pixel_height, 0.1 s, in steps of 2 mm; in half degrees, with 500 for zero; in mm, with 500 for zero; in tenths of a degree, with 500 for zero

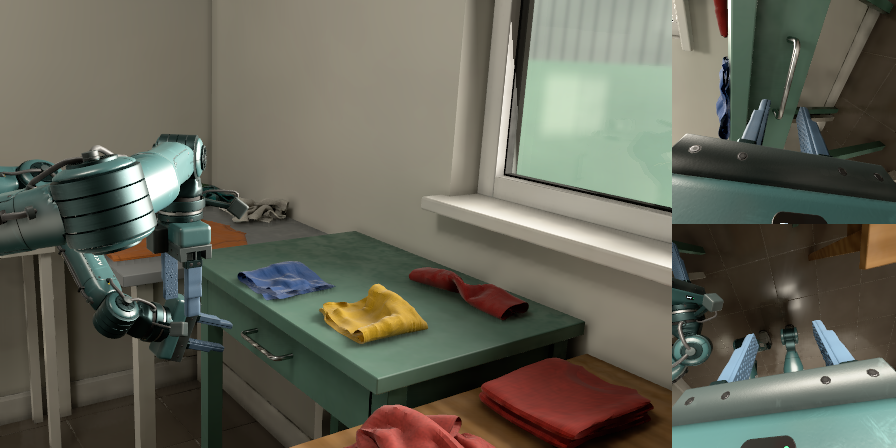R -210 361 977, 0 100 0, 56 0 -83, 70. L -193 527 1235, 76 37 53, -31 93 -20, 35. Base. Camera 1291, 1 24 97, 100 -4 0

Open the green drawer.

R180298465 L227337379500500500497 B500500500
